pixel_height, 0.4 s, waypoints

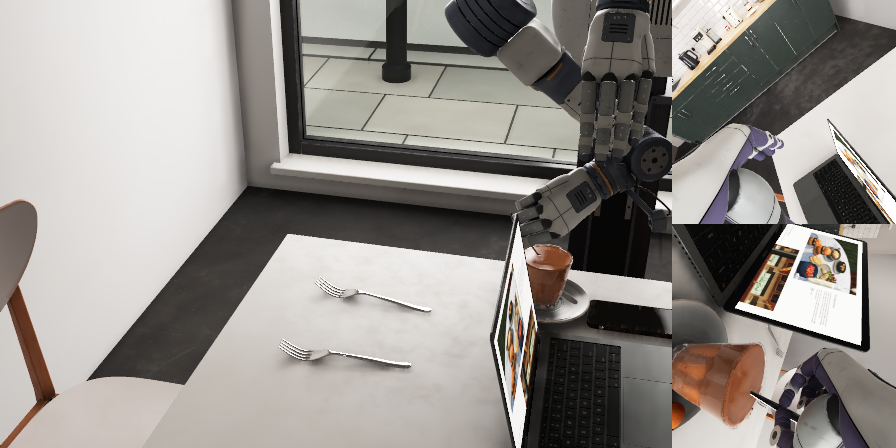R 256 726 1231, -68 60 42, -53 0 -85, 0, tips 17 36 107, 19 51 108, 7 43 68, -10 41 61, -22 40 56. L 289 450 1000, 0 100 0, 29 0 96, 96, tips 15 12 123, 21 -106 124, 4 -106 125, -13 -107 122, -28 -104 102. Camera 843, -2 49 87, 100 3 0

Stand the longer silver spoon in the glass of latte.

R518246100500500500500t500504498i500497499m500500499l500500500 L593130394
